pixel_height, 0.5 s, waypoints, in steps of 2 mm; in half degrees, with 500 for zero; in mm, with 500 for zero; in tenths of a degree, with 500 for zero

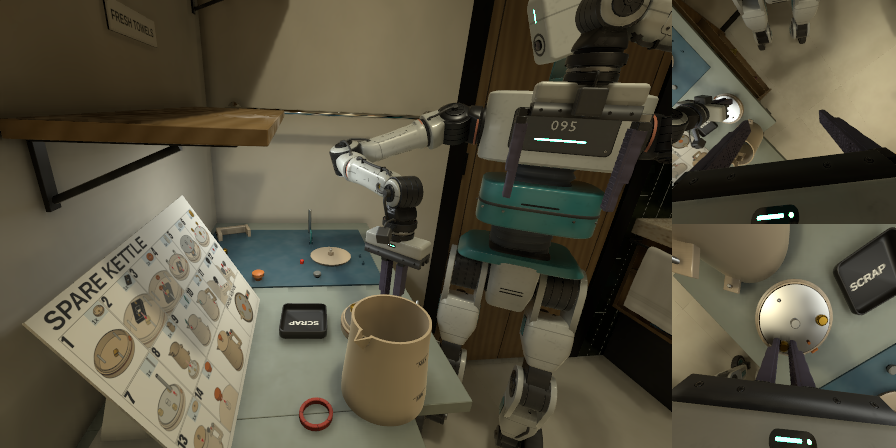R 140 416 616, 0 100 0, -78 0 63, 18. L 359 123 503, 0 100 0, 92 0 -40, 128. Base. Camera 1261, 2 35 94, 100 -5 0

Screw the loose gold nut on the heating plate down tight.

R389303422500562500482 L555195569 B500500500
